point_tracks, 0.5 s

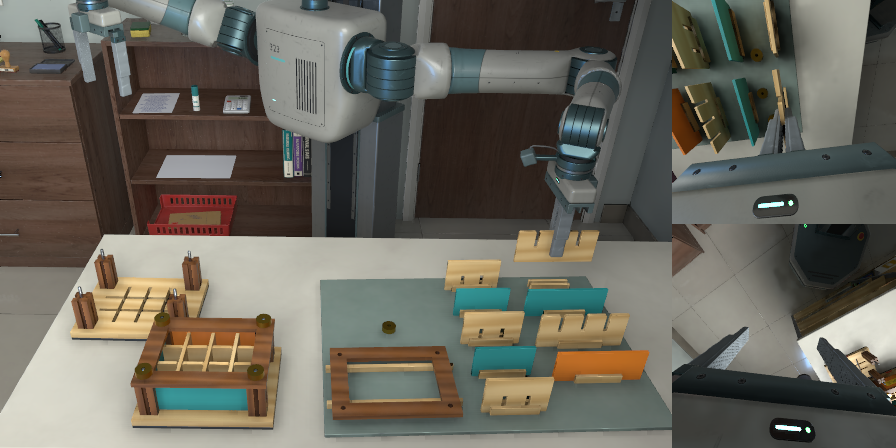R -515 -317 1436, -1 85 53, 77 34 -53, 128. L 431 48 1256, -1 85 53, -4 -53 85, 6. Base. Camera 801, 1 -85 -52
0: (96.1, 27.8, 1.373)
1: (87.4, 74.6, 1.476)
2: (125.7, 89.4, 1.397)
10: (566.4, 194.2, 1.193)
11: (552.2, 243.9, 1.267)
12: (556.5, 251.2, 1.245)
base: (0.000, 0.000, 0.000)

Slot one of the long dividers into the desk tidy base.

0: (96.0, 28.0, 1.373)
1: (87.2, 74.8, 1.476)
2: (125.5, 89.5, 1.397)
10: (522.6, 158.1, 1.140)
11: (510.8, 212.9, 1.211)
12: (513.7, 218.4, 1.194)
